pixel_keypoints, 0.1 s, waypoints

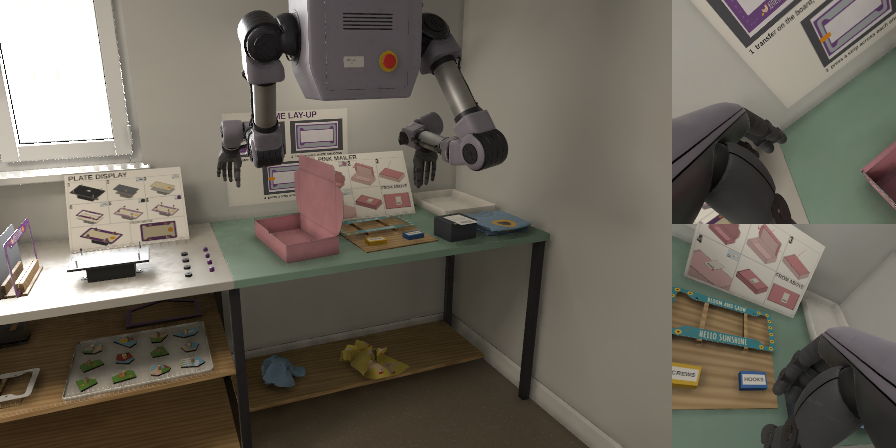R 279 -141 1705, -3 97 25, 13 -25 96, 29, tips 15 24 124, 22 68 126, 5 68 125, -13 68 122, -33 71 109. L -373 -159 1870, 2 96 29, 33 26 -90, 96, tips 15 12 123, 26 -105 124, 5 -106 125, -16 -106 122, -40 -102 103. Base. Camera 610, -2 -96 -29

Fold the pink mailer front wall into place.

R583384500581439503580436497t500502499i500497499m500499500r500500500l501498500 L397387500402439500397431500
